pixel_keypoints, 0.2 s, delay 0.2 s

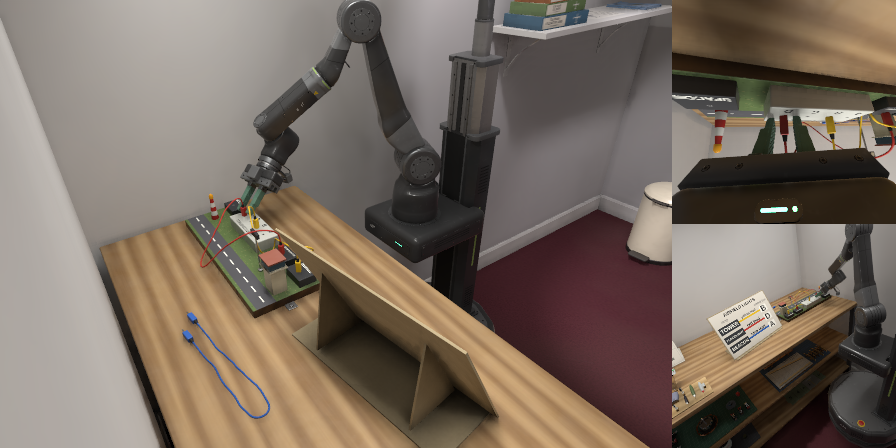R -248 -42 1279, -43 89 -17, 80 29 -53, 25. Base. Camera 690, -4 -85 -52

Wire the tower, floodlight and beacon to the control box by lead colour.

R435402503409455503422461504 B500500500
